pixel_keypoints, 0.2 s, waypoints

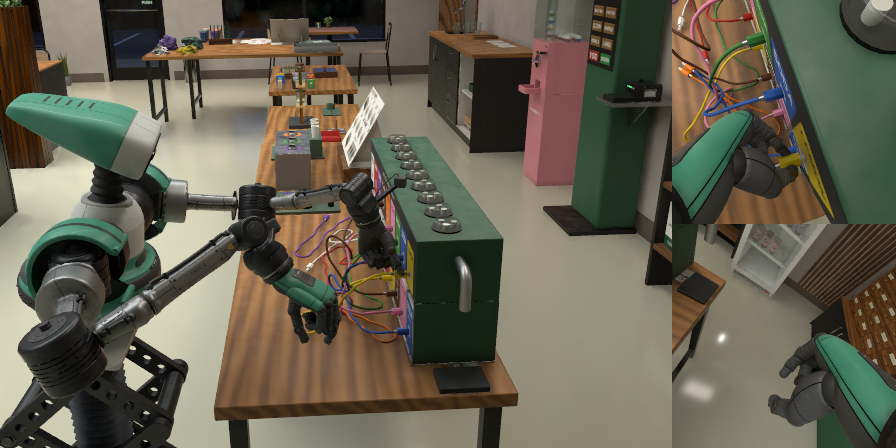R -34 195 1203, 3 93 35, 99 2 -13, 14, tips 15 27 124, 15 67 125, 7 43 74, -10 40 66, -21 39 59. L 142 109 1580, 48 87 -14, 8 -21 -98, 3, tips 17 -34 123, 16 -59 125, 6 -45 62, -10 -43 56, -22 -42 51. Base. Camera 875, -2 -93 -36

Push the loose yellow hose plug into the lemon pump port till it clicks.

R478572500469665500491667500t500500500i500500500m500500500r500500500l500500500 L538503499564570502563572498t505470486i506530484m500501501r501501501l500500500 B500500500
